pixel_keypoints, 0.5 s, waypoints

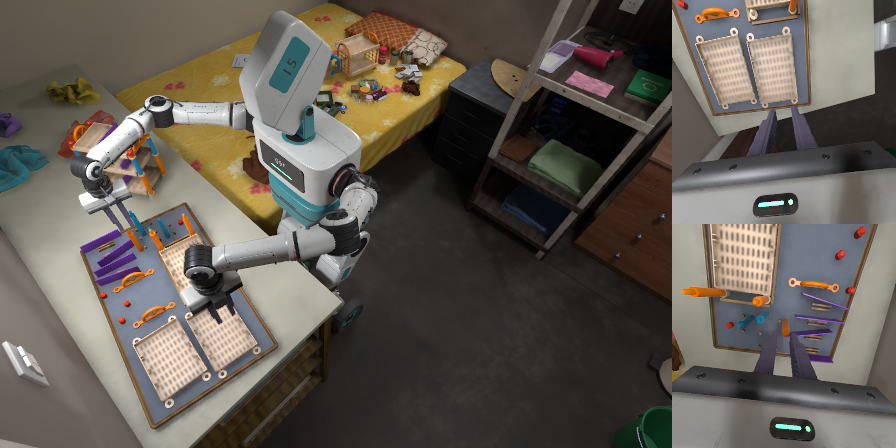R -703 1 1282, -3 60 80, -81 45 -37, 22. L -292 236 1008, -3 60 80, 79 -47 39, 27. Base. Camera 1218, 3 -60 -80

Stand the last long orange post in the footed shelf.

R273466504295497504282505503 L378601500 B500500500
